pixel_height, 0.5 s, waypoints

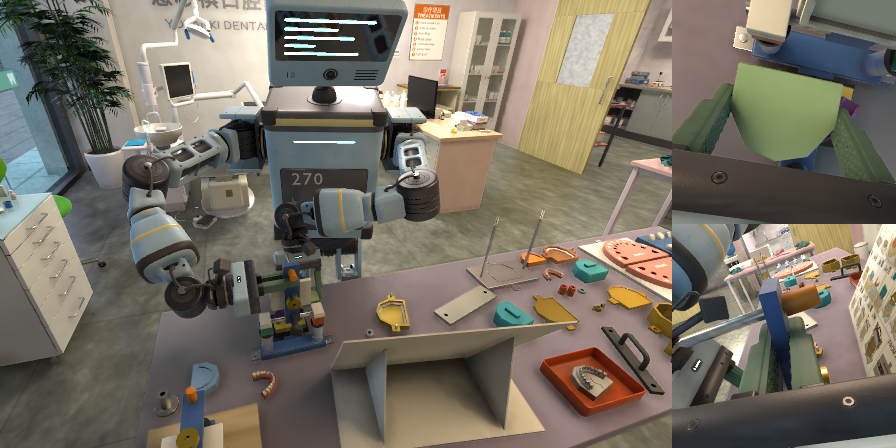R -84 450 574, 95 -1 30, 30 12 -95, 11. L -74 578 664, 13 91 -40, -96 1 -29, 77. Base. Camera 678, 1 48 88, 100 -2 0

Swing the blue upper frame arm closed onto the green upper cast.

R291278228500500500499 L287298105499500500497 B500500500
